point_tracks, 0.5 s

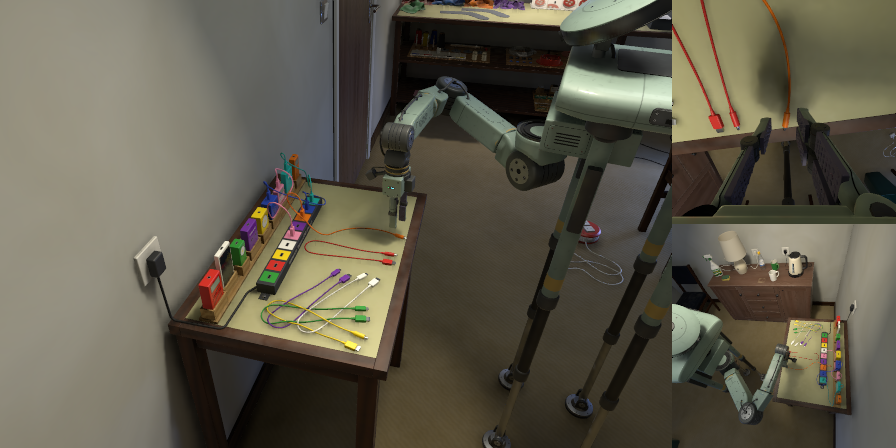R 167 -17 1400, 4 82 56, 41 -53 74, 32. Base. Camera 872, 0 -81 -58
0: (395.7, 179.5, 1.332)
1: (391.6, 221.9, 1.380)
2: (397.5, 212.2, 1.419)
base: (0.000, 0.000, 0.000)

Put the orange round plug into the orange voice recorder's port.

0: (396.7, 193.5, 1.366)
1: (391.9, 233.0, 1.419)
2: (398.2, 226.1, 1.447)
